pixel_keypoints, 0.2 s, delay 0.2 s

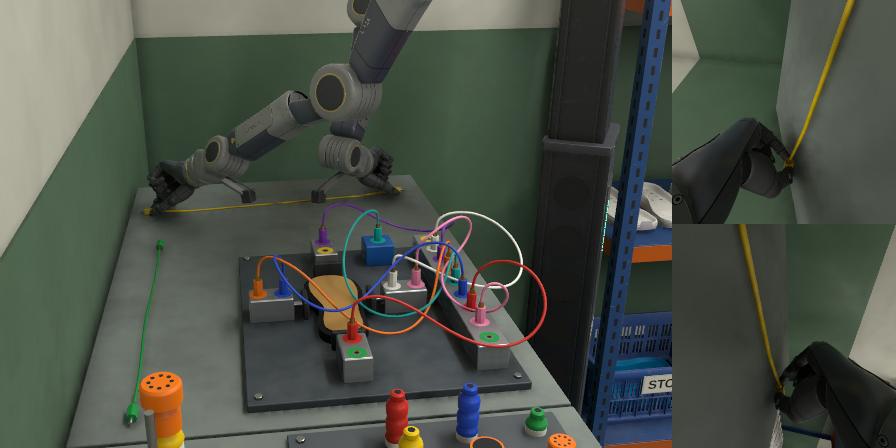R 120 -76 1725, 73 49 48, -25 -46 85, 2, tips 13 34 123, 16 59 124, 6 44 73, -10 40 65, -21 39 59. L -368 -30 1614, -72 67 17, 24 47 -85, 0, tips 14 -36 122, 17 -59 123, 6 -43 73, -10 -40 65, -21 -39 58. Base. Camera 593, 0 -93 -38

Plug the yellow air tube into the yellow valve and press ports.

R514406500556453499552444502t503498501i499503501m500500501r500500501l500500501 L360419501321482502320478499t504485495i502516494m500500495r500500496l501499496
